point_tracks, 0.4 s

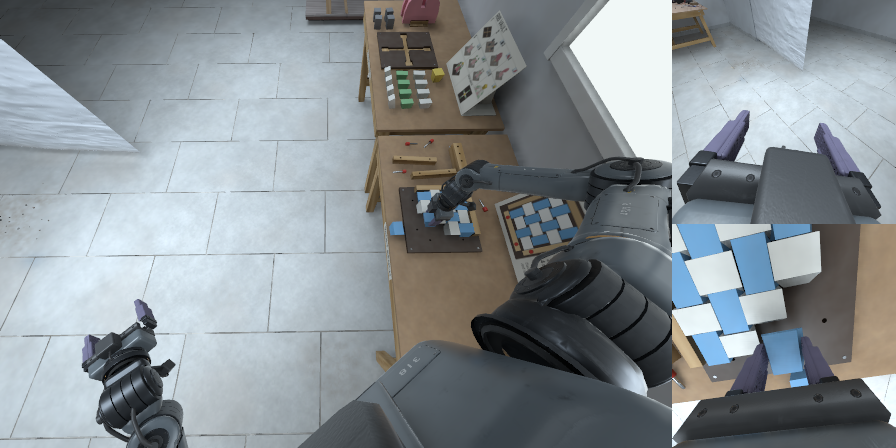R 387 -27 908, 0 36 93, 2 93 -36, 47. L -508 230 522, -72 -35 60, 66 -62 43, 94. Base. Head -36 69. Camera 926, 0 -36 -93
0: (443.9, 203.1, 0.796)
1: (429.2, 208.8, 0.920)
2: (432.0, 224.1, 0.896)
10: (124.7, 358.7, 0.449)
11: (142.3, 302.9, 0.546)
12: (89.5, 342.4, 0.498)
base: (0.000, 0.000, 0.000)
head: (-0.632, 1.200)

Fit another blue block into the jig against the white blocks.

0: (442.9, 204.4, 0.806)
1: (428.6, 210.9, 0.928)
2: (431.0, 223.9, 0.907)
10: (124.7, 358.7, 0.449)
11: (142.2, 303.0, 0.546)
12: (89.4, 342.4, 0.498)
